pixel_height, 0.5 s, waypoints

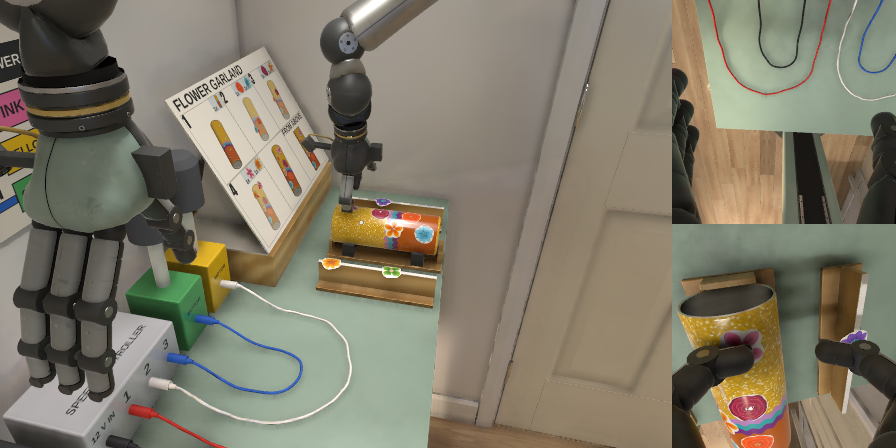R 36 457 854, 6 98 21, 23 -22 95, 40, tips 0 -29 127, 23 103 129, 0 28 130, -23 98 133. L -158 249 293, 0 100 0, 25 0 97, 126, tips 0 76 145, 23 -74 147, 0 -74 147, -23 -74 147. Base. Camera 556, 0 52 85, 100 0 0

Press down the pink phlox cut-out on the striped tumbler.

R354189117500521505512t500492506i500500500m500507505r500505495 L134298307500500500500 B500500500
